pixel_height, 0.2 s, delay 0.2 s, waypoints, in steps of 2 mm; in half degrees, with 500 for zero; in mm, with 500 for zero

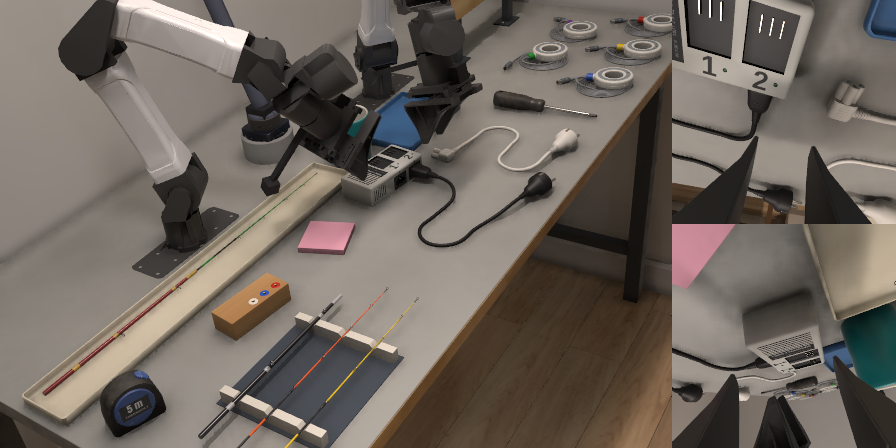R -64 673 1182, 48 73 49, -66 -7 75, 75. L 85 673 1270, 17 96 -22, 63 7 77, 40. Camera 1555, -7 55 83, 99 12 0

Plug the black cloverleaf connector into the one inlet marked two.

R330164454498518508500 L446108453496498499500
